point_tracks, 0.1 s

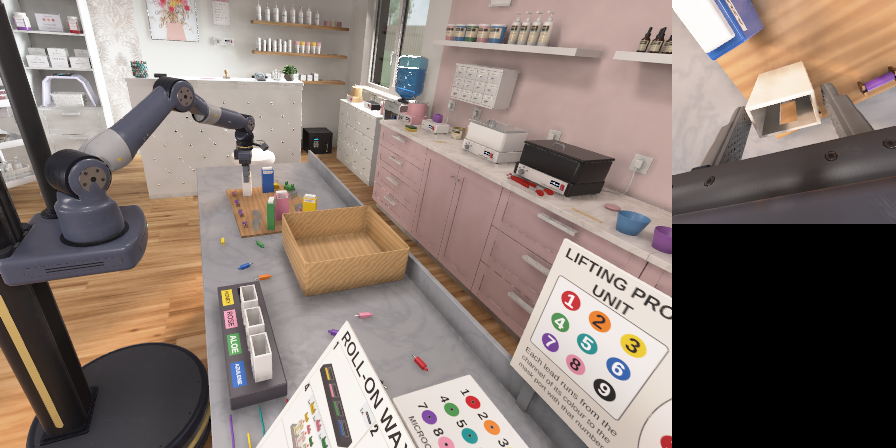R -382 -204 1504, -7 88 47, 16 47 -87, 72. Base. Camera 645, 7 -88 -47
0: (244.2, 147.7, 1.447)
1: (246.4, 171.5, 1.544)
2: (245.0, 179.2, 1.464)
base: (0.000, 0.000, 0.000)

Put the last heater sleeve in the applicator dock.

0: (244.3, 148.2, 1.449)
1: (246.5, 171.9, 1.545)
2: (245.1, 179.6, 1.465)
